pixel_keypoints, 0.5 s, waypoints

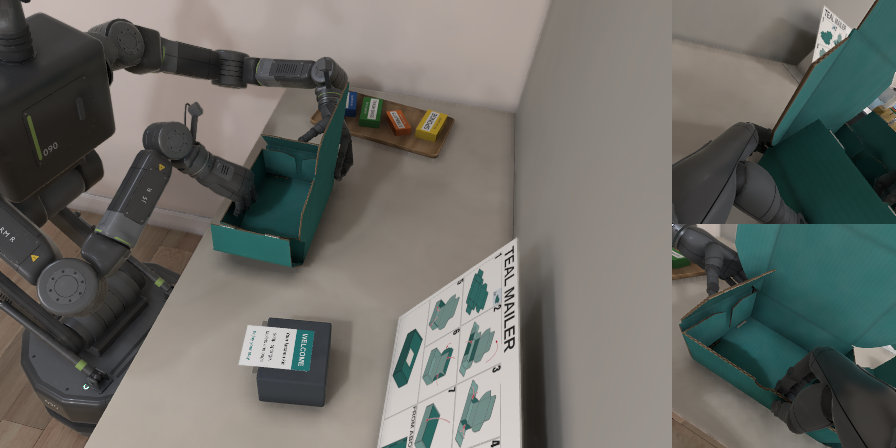R -203 -55 1190, -1 50 87, 99 13 -6, 0, tips 16 37 124, 22 50 125, 5 50 125, -13 48 122, -27 49 109. L -43 -147 1270, -57 80 -17, -82 -53 23, 96, tips 14 12 123, 20 -107 124, 4 -107 126, -12 -107 122, -28 -104 102. Base. Camera 1674, 4 -70 -71

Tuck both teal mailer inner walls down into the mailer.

R401412500402459500411462501t500527488i498490495m500496498r501494497l500500500 L502334482455382467502417483t503500500i500502501m500500500r500500501l500500501 B500500500
